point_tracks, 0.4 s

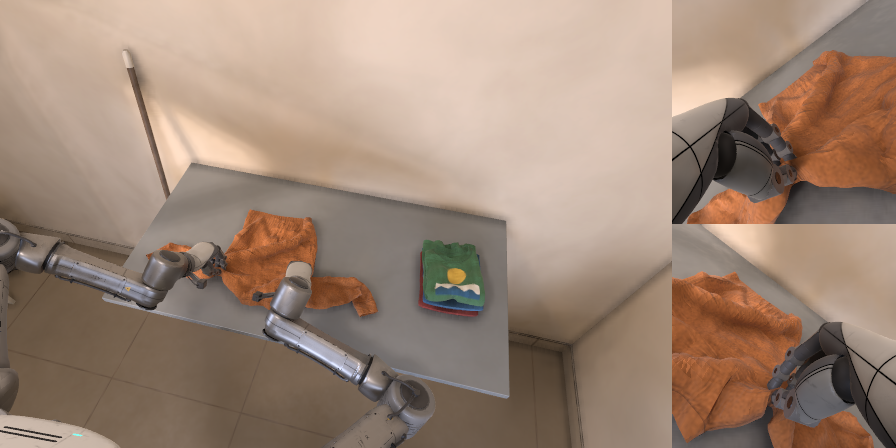R -116 180 1171, -6 53 85, 12 -84 53, 0, tips 19 50 132, 28 61 135, 6 60 135, -11 56 131. L -346 136 1202, 8 55 83, -32 80 -50, 0, tips 19 -49 132, 26 -64 136, 6 -60 135, -11 -57 131. Base. Camera 1104, 1 -62 -79
0: (293.1, 268.1, 1.069)
1: (293.7, 289.5, 1.166)
2: (294.9, 283.1, 1.176)
3: (0.019, 0.050, 0.132)
4: (0.028, 0.061, 0.135)
5: (0.006, 0.060, 0.135)
6: (-0.011, 0.056, 0.131)
10: (202.8, 249.2, 1.102)
11: (215.3, 272.5, 1.197)
12: (218.4, 266.7, 1.207)
13: (0.019, -0.049, 0.132)
14: (0.026, -0.064, 0.136)
15: (0.006, -0.060, 0.135)
16: (-0.011, -0.057, 0.131)
base: (0.000, 0.000, 0.000)

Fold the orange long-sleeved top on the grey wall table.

0: (295.7, 264.0, 1.052)
1: (295.6, 285.1, 1.150)
2: (296.8, 278.5, 1.160)
3: (0.021, 0.077, 0.117)
4: (0.021, 0.041, 0.126)
5: (0.006, 0.051, 0.130)
10: (198.0, 243.2, 1.087)
11: (212.1, 266.9, 1.183)
12: (215.3, 260.9, 1.192)
13: (0.022, -0.076, 0.117)
14: (0.022, -0.041, 0.126)
15: (0.006, -0.051, 0.131)
16: (-0.011, -0.056, 0.131)
